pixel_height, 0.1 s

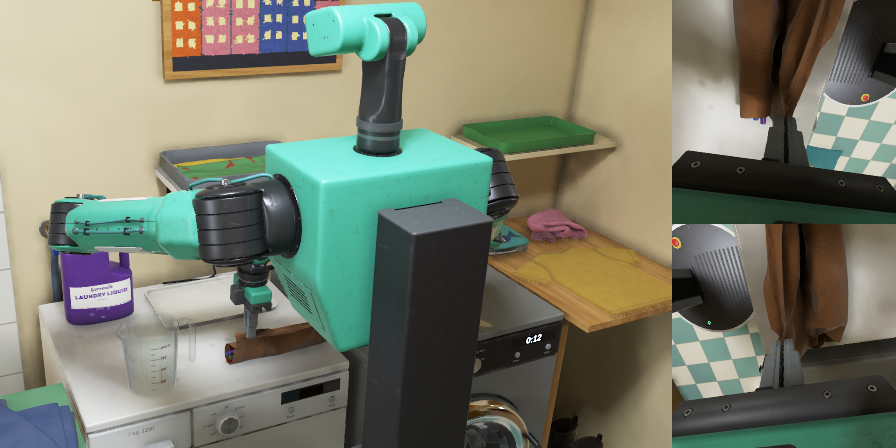R 7 894 1618, -2 100 -2, -48 1 87, 2. L -147 895 1554, -4 100 -1, 46 1 -89, 2. Base. Camera 991, 2 38 93, 100 -5 0

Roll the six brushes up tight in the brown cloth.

R317315102500500500498 L248326102500500500498
